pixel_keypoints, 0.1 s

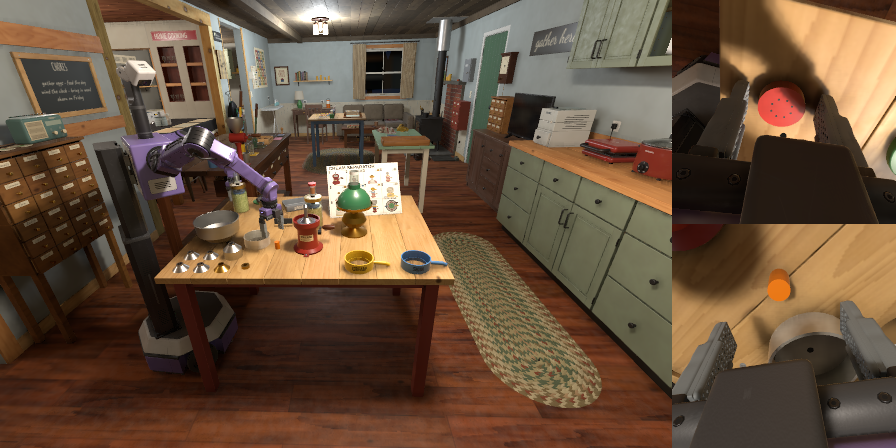R -293 31 1441, 2 91 42, -57 36 -74, 94. L -660 -166 2057, 3 90 44, 100 -2 -3, 60. Base. Camera 730, -2 -90 -43

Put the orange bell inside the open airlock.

R435474501446503500428516500 L397435500 B500500500
